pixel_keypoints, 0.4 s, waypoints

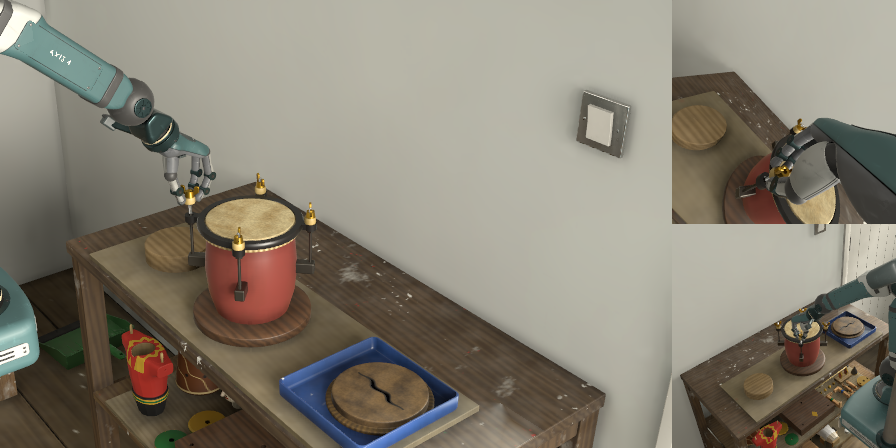R -260 -52 1736, -2 88 47, 72 -31 62, 12, tips 15 31 124, 24 56 125, 6 60 125. Base. Camera 1029, 2 -88 -47

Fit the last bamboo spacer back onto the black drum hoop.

R351366502350461504359456500t501510497i499496499m500496499 B500500500
